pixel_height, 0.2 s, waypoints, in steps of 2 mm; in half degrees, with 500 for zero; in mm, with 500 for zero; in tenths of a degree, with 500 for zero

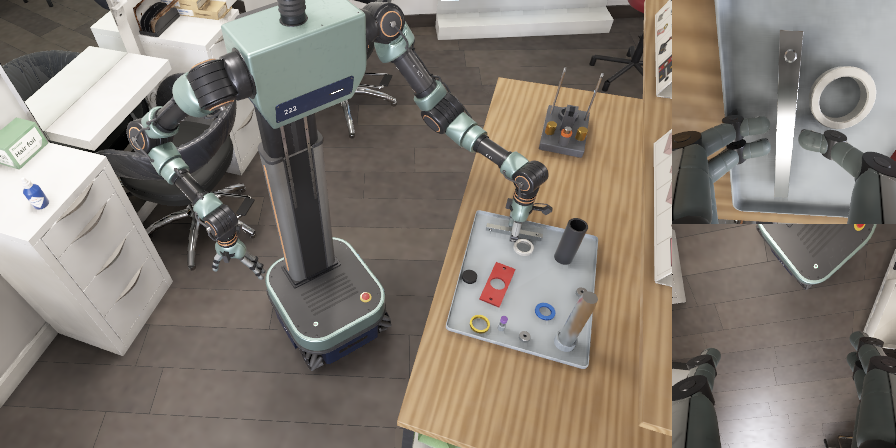R -382 1313 931, 0 100 0, 98 0 -17, 126, tips 0 -75 146, 12 74 147, -12 74 147. L 461 1274 1010, 0 100 0, -31 0 -95, 25, tips 0 22 129, 12 -20 131, -12 -20 130. Base. Camera 2129, -5 77 64, 100 6 0

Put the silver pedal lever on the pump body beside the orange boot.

R238269409t500500500i500500500m500500500 L512232424500500500501t500499501i500500499m500499501 B500501500
